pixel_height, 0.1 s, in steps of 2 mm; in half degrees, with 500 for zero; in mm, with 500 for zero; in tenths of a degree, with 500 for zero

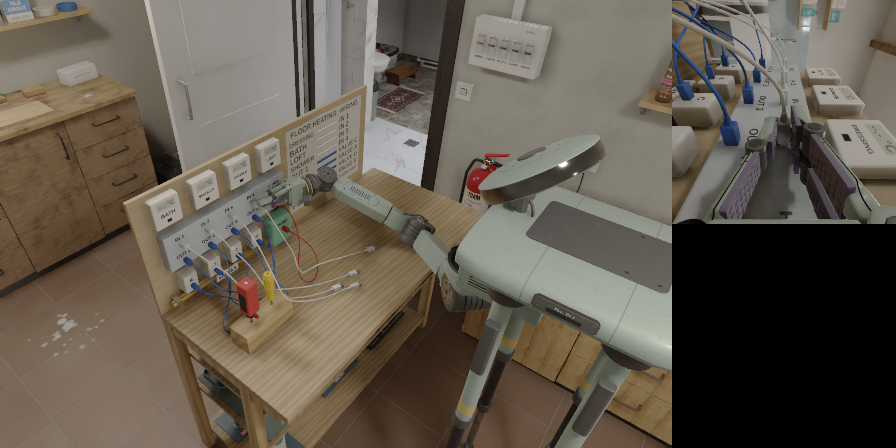R -226 871 1219, -81 0 -58, 1 -100 -1, 13. Base. Camera 1919, 1 62 79, 100 -1 0

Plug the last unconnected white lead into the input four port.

R260201525500501501487 B500500500
